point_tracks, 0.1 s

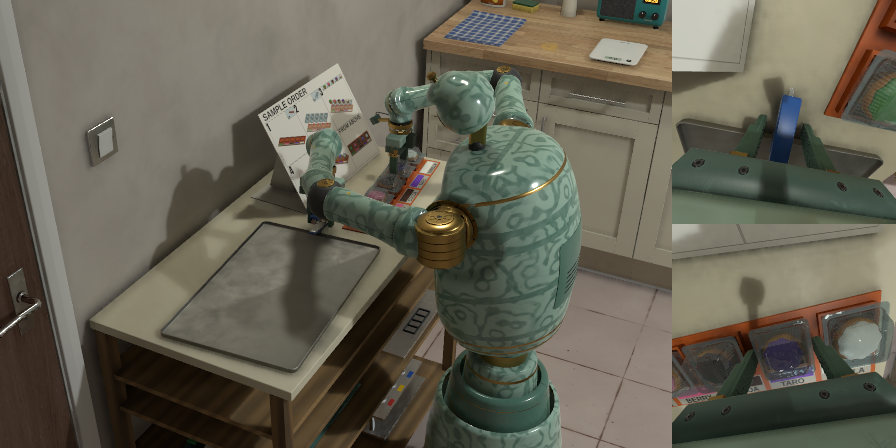R 182 -162 2618, 0 85 52, 39 -48 78, 76. L -40 -10 2388, -4 91 41, 92 20 -34, 48. Base. Camera 1275, -1 -85 -53
0: (399.0, 129.6, 2.555)
1: (392.0, 174.3, 2.581)
2: (403.1, 160.0, 2.655)
10: (321.6, 176.8, 2.339)
11: (331.6, 221.6, 2.376)
12: (308.3, 216.6, 2.399)
base: (0.000, 0.000, 0.000)

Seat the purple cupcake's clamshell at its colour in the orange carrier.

0: (399.2, 130.6, 2.557)
1: (391.4, 176.3, 2.578)
2: (404.1, 160.0, 2.663)
10: (321.6, 176.7, 2.340)
11: (326.8, 220.5, 2.382)
12: (312.9, 217.5, 2.395)
